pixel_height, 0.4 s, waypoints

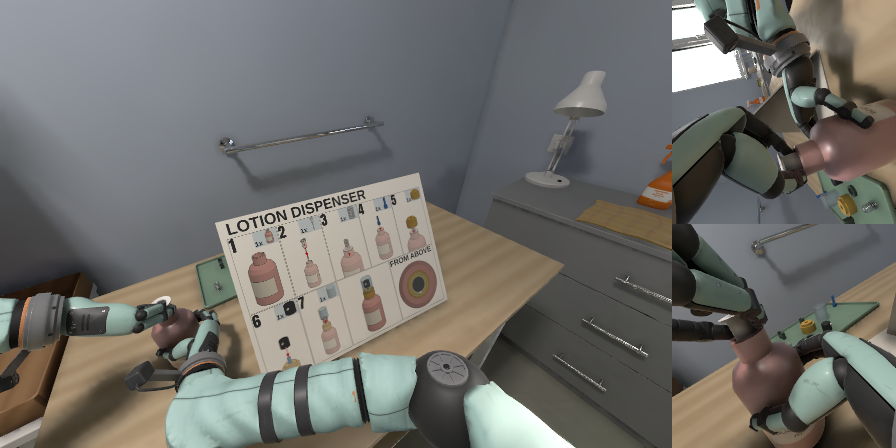R -301 401 267, -88 36 30, 32 -1 95, 60, tips 13 4 104, 18 76 105, 3 76 105. L -303 328 265, 11 61 78, -99 3 11, 10, tips 13 -23 104, 13 -54 105, 6 -38 53. Base. Camera 464, -2 54 84, 100 3 0

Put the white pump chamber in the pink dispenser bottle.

R179333063500500500485t504547486i500467494m501483498 L161308136499499500513t500509500i500489500m500502506 B500500500
